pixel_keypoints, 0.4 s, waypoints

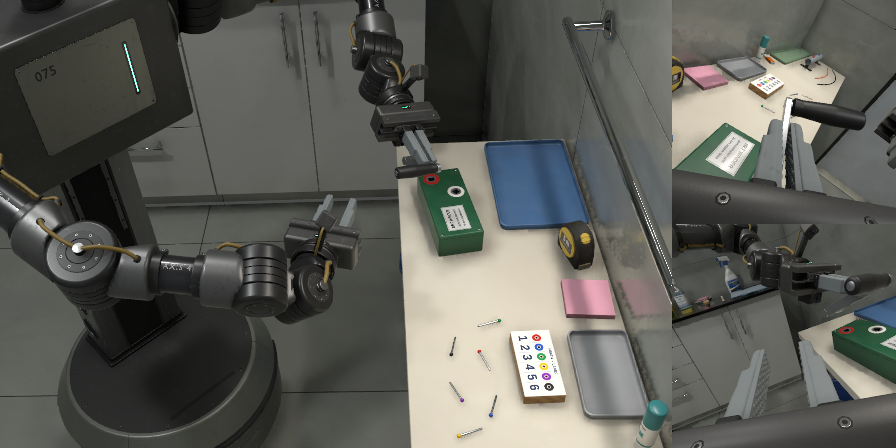R 6 -30 1219, 28 -63 72, 96 17 -22, 28. L 155 -110 1281, 34 77 -55, -92 14 -37, 5. Camera 961, -7 -73 -68

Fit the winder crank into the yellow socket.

R482543500 L539351487531416475543417467
